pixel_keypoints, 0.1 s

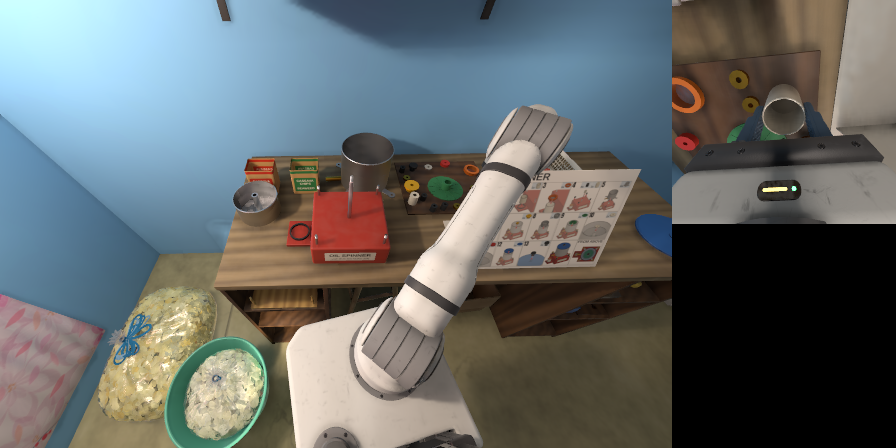R 538 -120 883, 1 61 80, 2 80 -61, 55. Base. Camera 689, 0 -60 -80

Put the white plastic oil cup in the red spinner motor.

R663409497643440494650458501
